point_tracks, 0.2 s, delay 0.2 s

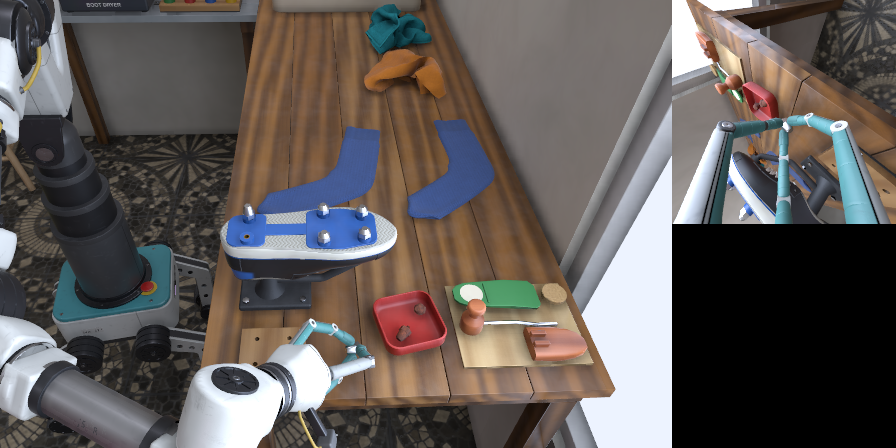R 26 185 768, 46 0 89, -88 11 46, 10, tips 0 -8 198, 11 6 199, -11 6 199. Base. Camera 710, 1 -72 -70
0: (311.7, 369.0, 0.661)
1: (361.7, 349.1, 0.761)
2: (343.6, 349.1, 0.775)
3: (0.000, -0.008, 0.198)
4: (0.011, 0.006, 0.199)
5: (-0.011, 0.006, 0.199)
base: (0.000, 0.000, 0.000)

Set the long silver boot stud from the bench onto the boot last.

0: (307.3, 358.7, 0.664)
1: (352.0, 352.7, 0.767)
2: (343.9, 341.7, 0.774)
3: (0.000, -0.004, 0.197)
4: (-0.006, 0.002, 0.193)
5: (0.005, 0.002, 0.193)
